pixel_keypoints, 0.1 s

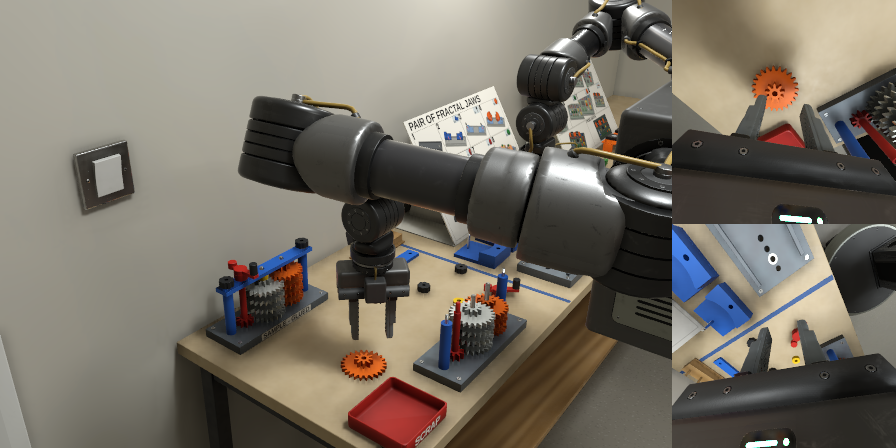R 376 0 1293, 1 90 43, 50 36 -79, 35. L 59 173 1083, 2 91 42, 100 -4 6, 45. Base. Camera 1487, -2 -91 -42

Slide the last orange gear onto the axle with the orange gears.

R698412500 L528571503548663504507669501
